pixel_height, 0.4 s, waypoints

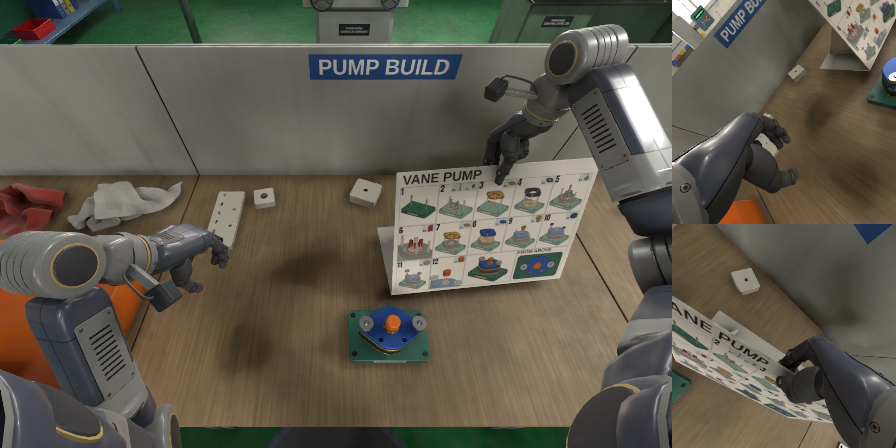R 325 425 431, 5 88 -47, -6 47 88, 0, tips 16 45 122, 24 56 125, 7 57 123, -10 43 56, -22 42 51. L -225 473 246, 0 100 0, -43 0 -90, 39, tips 15 -20 124, 24 -74 126, 6 -73 126, -10 -40 66, -21 -39 60. Base. Head 0 53. Camera 706, 0 80 60, 100 0 0

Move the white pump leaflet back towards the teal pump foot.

R425175281500497500500t507540472i494472485m498479488r500500500l501499501 L207272233500500500499t500500500i500499500r500500500l500500500
